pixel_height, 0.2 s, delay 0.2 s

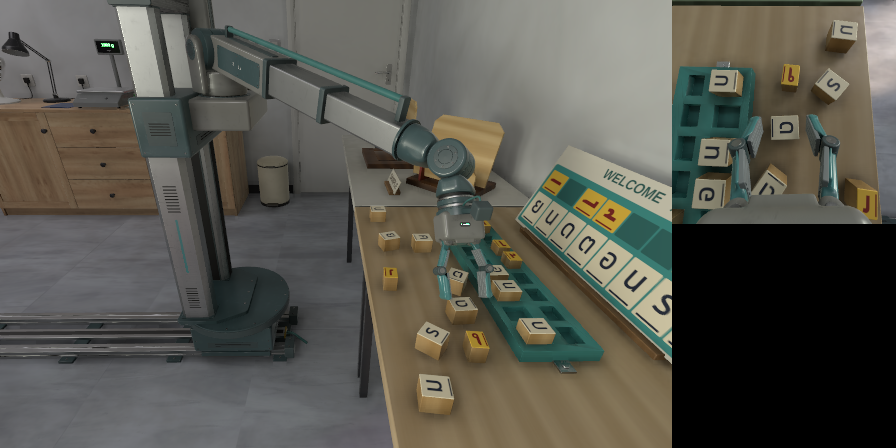R 223 365 468, 6 80 -60, -100 0 -9, 56. Base. Camera 421, 1 46 89, 100 -1 0

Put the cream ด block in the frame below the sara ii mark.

R462299037500500500460 B500500500
